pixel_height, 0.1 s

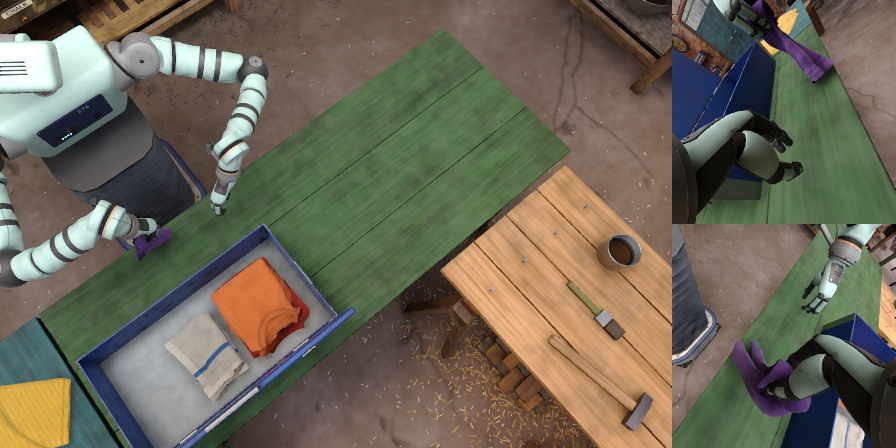R -482 1306 384, -37 91 -18, 82 41 40, 4, tips 14 25 106, 17 42 105, 3 41 106. L -295 1393 515, 0 100 0, 38 0 93, 24, tips 13 -21 104, 18 -58 106, 3 -58 105. Base. Camera 1470, 2 95 31, 100 -2 0

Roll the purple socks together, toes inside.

R147239153502500496496t501523492i500486494m501493496 L223202077500500500499t500500500i500500500m500500500 B500500500
